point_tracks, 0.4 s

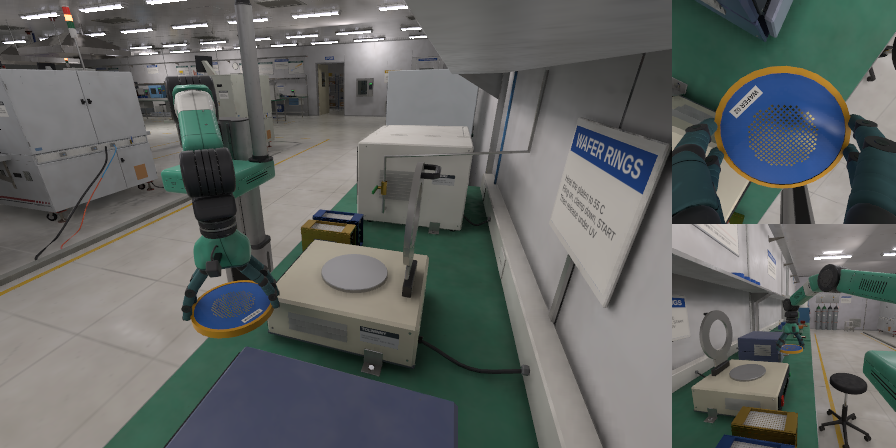R -195 149 600, 2 91 41, -98 9 -16, 126, tips 19 -79 143, 18 77 145, -18 76 145, -18 -79 144. Camera 554, -2 -91 -41
0: (221.3, 245.5, 0.552)
1: (271.0, 296.7, 0.612)
2: (190.9, 307.0, 0.589)
3: (0.019, -0.079, 0.143)
4: (0.018, 0.077, 0.145)
5: (-0.018, 0.076, 0.145)
6: (-0.018, -0.079, 0.144)

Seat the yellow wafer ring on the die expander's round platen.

0: (265.9, 231.6, 0.597)
1: (306.6, 277.1, 0.669)
2: (235.2, 293.7, 0.621)
3: (0.018, -0.068, 0.147)
4: (0.019, 0.055, 0.151)
5: (-0.017, 0.056, 0.151)
6: (-0.017, -0.051, 0.152)
